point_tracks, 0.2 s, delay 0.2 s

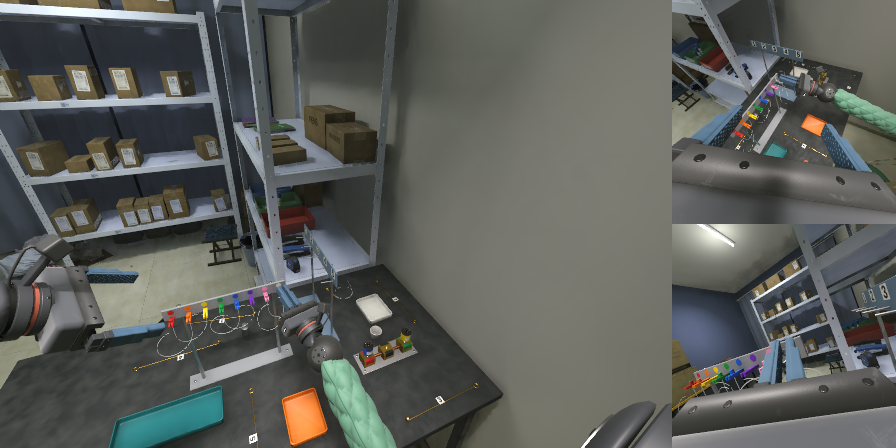R -150 187 803, -60 -63 49, 73 -17 67, 7. L -318 127 465, 45 18 88, 67 59 -46, 110. Camera 860, 0 -88 -48
0: (305.0, 324.1, 0.744)
1: (277.6, 291.2, 0.794)
2: (285.7, 288.1, 0.812)
10: (39.8, 307.2, 0.360)
11: (154.6, 331.7, 0.435)
12: (126.4, 274.5, 0.495)

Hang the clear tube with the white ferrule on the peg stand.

0: (304.5, 324.6, 0.750)
1: (275.5, 292.5, 0.796)
2: (287.2, 288.1, 0.822)
10: (39.4, 307.6, 0.360)
11: (154.4, 331.9, 0.435)
12: (126.2, 274.6, 0.495)
